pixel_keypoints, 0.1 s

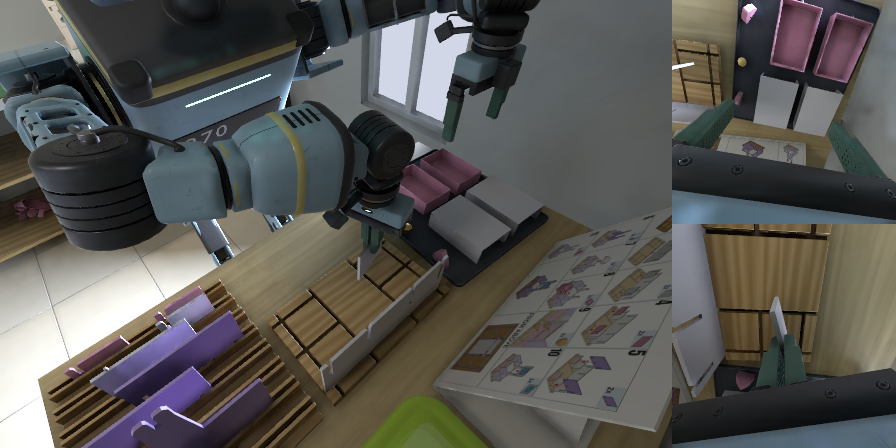R 63 36 593, 3 67 74, -84 -38 39, 4. L 243 -183 596, 4 68 73, 81 -45 37, 110. Base. Camera 1322, -4 -68 -73

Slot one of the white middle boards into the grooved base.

R563461500560539499551531499 L654240501 B500500500
